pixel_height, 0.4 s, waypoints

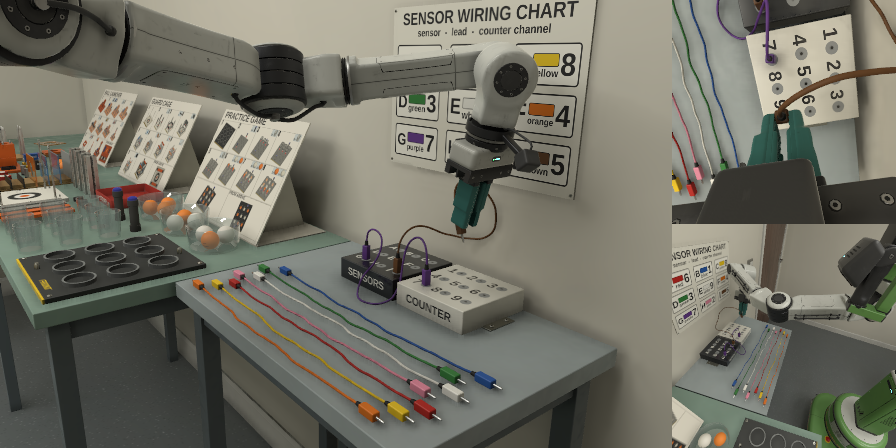R 201 246 878, -15 97 19, 81 1 59, 11. Base. Camera 418, 0 28 96, 100 0 0

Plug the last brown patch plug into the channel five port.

R466215172505500503489 B500500500
